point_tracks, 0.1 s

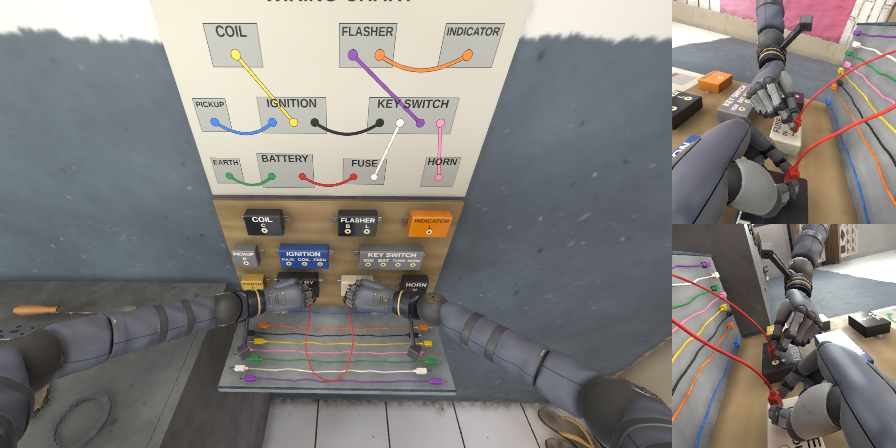R 41 205 749, -43 12 89, -89 -24 -40, 2, tips 15 34 124, 16 57 125, 7 45 65, -10 42 58, -21 41 53. L -75 203 751, 41 14 90, -89 26 37, 1, tips 15 -36 124, 16 -58 125, 7 -45 64, -10 -43 57, -22 -41 52. Base. Head 0 39. Camera 742, 0 -78 -62
0: (374.7, 304.4, 0.642)
1: (353.3, 298.7, 0.754)
2: (346.5, 297.7, 0.745)
3: (0.015, 0.034, 0.124)
4: (0.016, 0.057, 0.125)
5: (0.007, 0.045, 0.065)
6: (-0.010, 0.042, 0.058)
7: (-0.021, 0.041, 0.053)
10: (281.5, 303.0, 0.643)
11: (304.1, 298.2, 0.755)
12: (310.6, 296.9, 0.747)
13: (0.015, -0.036, 0.124)
14: (0.016, -0.058, 0.125)
15: (0.007, -0.045, 0.064)
16: (-0.010, -0.043, 0.057)
17: (-0.022, -0.041, 0.052)
base: (0.000, 0.000, 0.000)
head: (-0.008, 0.672)

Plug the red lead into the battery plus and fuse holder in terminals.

0: (374.5, 303.7, 0.644)
1: (353.2, 298.1, 0.756)
2: (346.6, 297.1, 0.748)
3: (0.014, 0.045, 0.120)
4: (0.018, 0.047, 0.122)
5: (0.007, 0.045, 0.064)
6: (-0.010, 0.043, 0.056)
7: (-0.021, 0.042, 0.052)
10: (281.7, 302.2, 0.645)
11: (304.1, 297.4, 0.757)
12: (310.5, 296.2, 0.750)
13: (0.014, -0.048, 0.120)
14: (0.018, -0.045, 0.120)
15: (0.007, -0.045, 0.063)
16: (-0.010, -0.043, 0.056)
17: (-0.021, -0.041, 0.052)
